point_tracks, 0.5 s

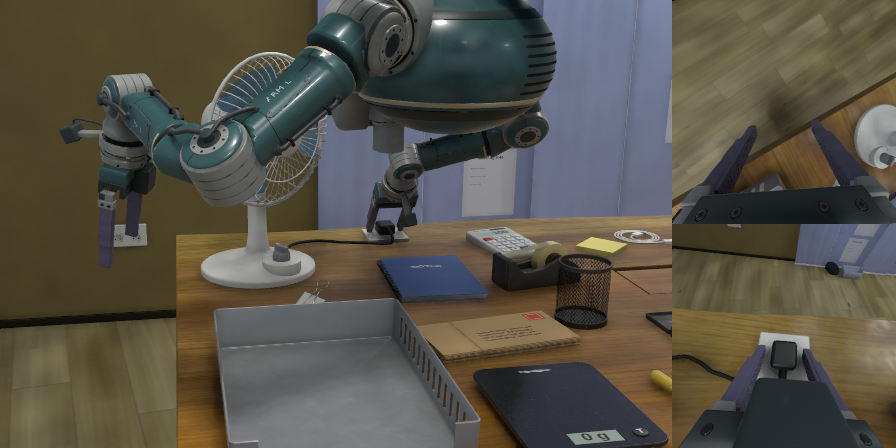R 102 3 1811, -12 52 85, 98 -5 17, 54. L -312 27 1253, -18 85 50, 20 -47 86, 80. Camera 519, 0 -96 -27
0: (394.7, 193.0, 1.709)
1: (366.9, 225.4, 1.804)
2: (401.6, 223.7, 1.817)
10: (123.1, 168.8, 1.193)
11: (132.3, 225.6, 1.297)
12: (103.4, 259.5, 1.210)

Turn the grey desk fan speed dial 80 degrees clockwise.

0: (403.3, 161.7, 1.678)
1: (374.6, 196.3, 1.774)
2: (409.8, 194.8, 1.786)
10: (135.9, 173.6, 1.228)
11: (150.9, 232.9, 1.318)
12: (143.3, 255.7, 1.267)
